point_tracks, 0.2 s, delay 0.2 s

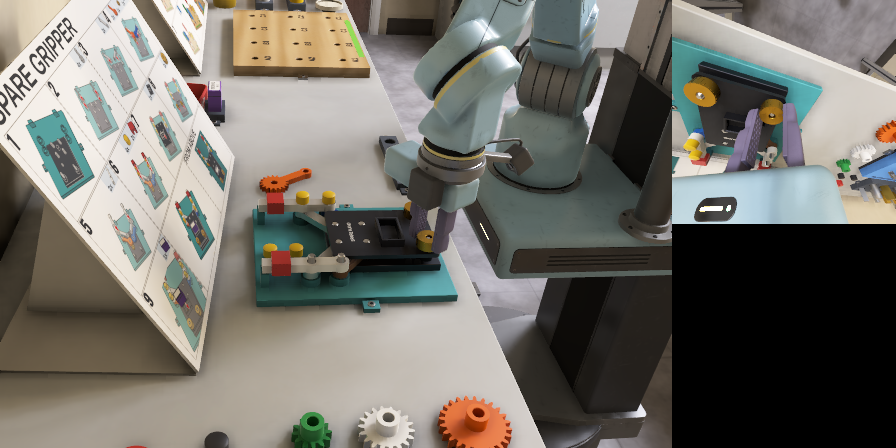R 112 16 772, -7 83 56, 62 47 -62, 25. Camera 1337, 7 -83 -55
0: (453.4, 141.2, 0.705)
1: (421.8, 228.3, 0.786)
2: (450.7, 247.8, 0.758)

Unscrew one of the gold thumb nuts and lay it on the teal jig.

0: (456.1, 137.5, 0.712)
1: (422.1, 232.2, 0.779)
2: (454.8, 235.0, 0.779)
